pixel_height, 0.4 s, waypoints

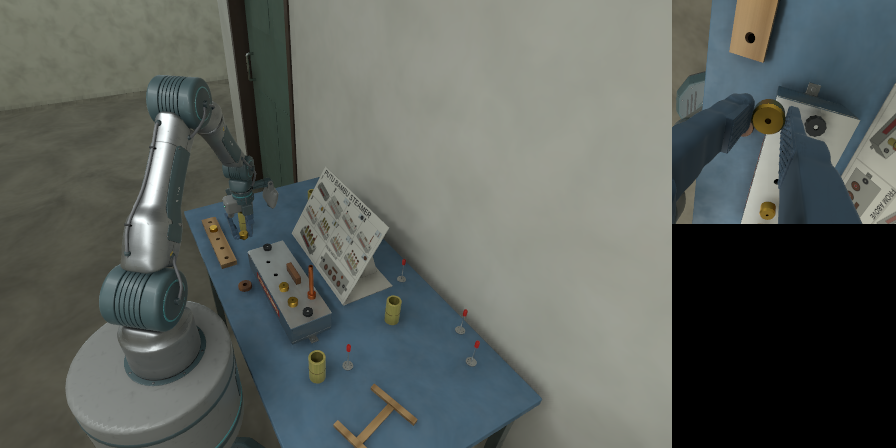R -286 855 1101, -1 100 1, 89 0 47, 30. Base. Camera 1009, 1 60 80, 100 -1 0

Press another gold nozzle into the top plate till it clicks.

R271252141499500499470
